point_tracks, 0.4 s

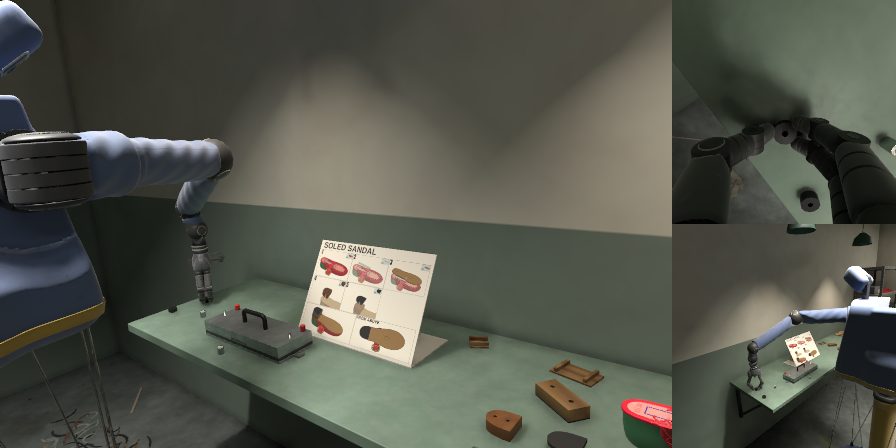R -499 279 1836, 8 98 19, 25 16 -95, 20, tips 0 -23 177, 15 19 178, -15 20 178. Base. Camera 620, -8 -98 -20
0: (201.5, 265.4, 1.813)
1: (205.8, 293.6, 1.855)
2: (205.6, 296.9, 1.817)
3: (0.000, -0.023, 0.177)
4: (0.015, 0.019, 0.178)
5: (-0.015, 0.020, 0.178)
base: (0.000, 0.000, 0.000)

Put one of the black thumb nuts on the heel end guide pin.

0: (201.1, 262.5, 1.810)
1: (205.3, 291.4, 1.845)
2: (205.2, 293.4, 1.821)
3: (0.000, -0.015, 0.174)
4: (0.015, 0.015, 0.177)
5: (-0.015, 0.013, 0.176)
